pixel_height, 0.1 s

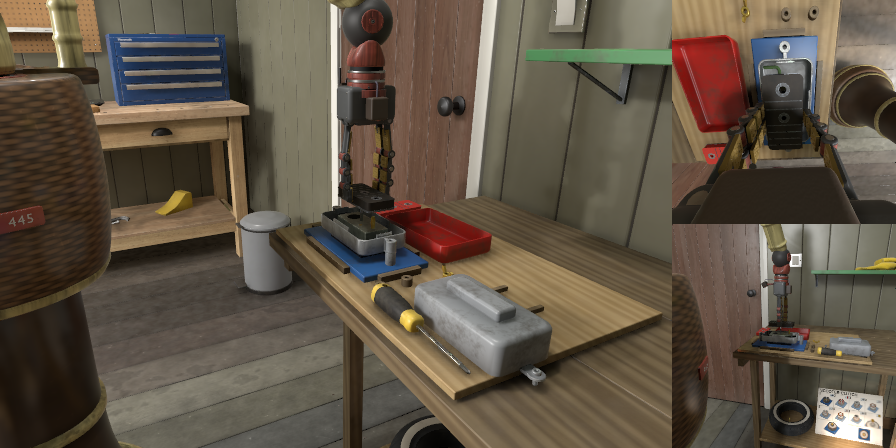R 51 242 849, 0 100 0, -89 0 -45, 55. Base. Camera 377, 0 34 94, 100 0 0

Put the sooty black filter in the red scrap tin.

R383177151499499501496 B500500500
